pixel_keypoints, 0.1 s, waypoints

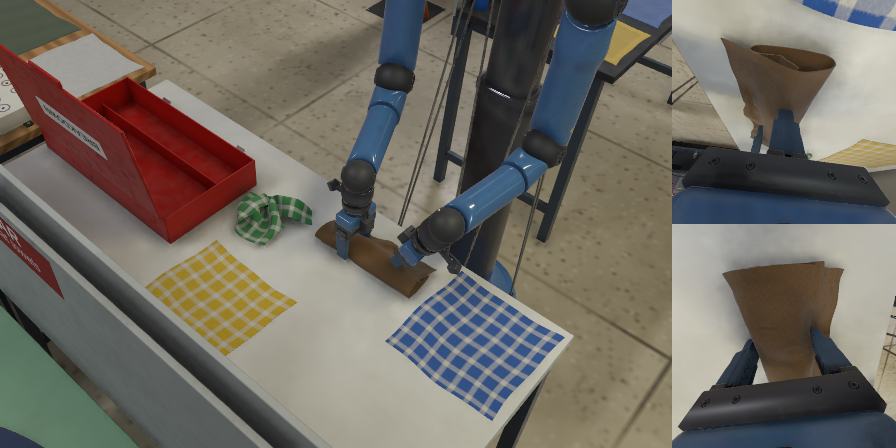R 44 49 1742, -3 69 72, 67 -52 53, 74. L 144 86 1657, -38 37 85, -67 52 -53, 0. Base. Camera 1305, 3 -69 -72

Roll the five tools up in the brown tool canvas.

R519477500505544500527515499 L584526500557558499564549501 B500500500
